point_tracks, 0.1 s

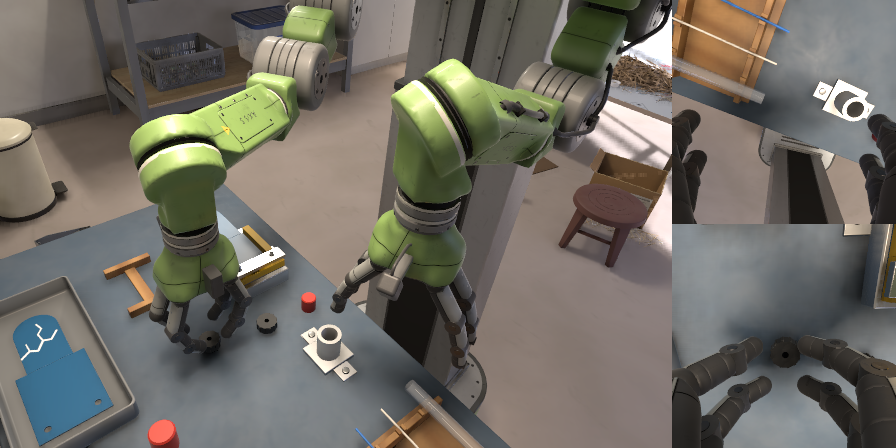R -168 135 642, -6 78 62, 77 -36 52, 26, tips 18 -24 146, 18 19 146, -18 19 146, -18 -19 146. L 77 109 567, -5 78 63, -88 -34 35, 126, tips 18 74 147, 18 -74 147, -18 -74 147, -18 74 147. Base. Camera 1377, 5 -78 -62
0: (194.3, 258.5, 0.567)
1: (189.0, 334.9, 0.630)
2: (221.4, 318.2, 0.654)
3: (0.018, -0.024, 0.146)
4: (0.018, 0.019, 0.146)
5: (-0.018, 0.019, 0.146)
6: (-0.018, -0.019, 0.146)
10: (418.1, 238.2, 0.492)
11: (345.5, 293.0, 0.592)
12: (463.0, 344.4, 0.541)
13: (0.018, 0.074, 0.147)
14: (0.018, -0.074, 0.147)
15: (-0.018, -0.074, 0.147)
16: (-0.018, 0.074, 0.147)
base: (0.000, 0.000, 0.000)

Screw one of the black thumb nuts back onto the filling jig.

0: (196.2, 268.5, 0.578)
1: (193.0, 341.6, 0.642)
2: (220.5, 327.2, 0.663)
3: (0.018, -0.020, 0.146)
4: (0.018, 0.015, 0.146)
5: (-0.018, 0.016, 0.146)
6: (-0.018, -0.015, 0.146)
10: (418.3, 237.8, 0.492)
11: (345.7, 292.7, 0.592)
12: (463.2, 343.9, 0.542)
